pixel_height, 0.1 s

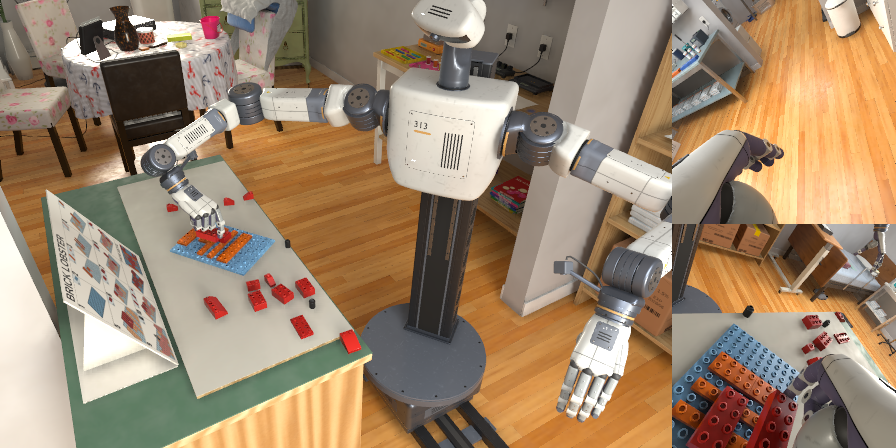R -346 807 1097, 1 100 -1, 90 -1 -43, 39, tips 15 10 125, 15 83 125, 6 45 63, -10 43 56, -22 42 51. L 416 761 570, 0 100 0, 58 0 82, 96, tips 15 12 123, 21 -106 124, 4 -106 125, -13 -107 122, -28 -104 102. Base. Camera 888, 0 58 81, 100 1 0

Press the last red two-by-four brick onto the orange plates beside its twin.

R207230070501499500485t500520498i502482498m500499501r500500500l501499501 L574383127 B500500500
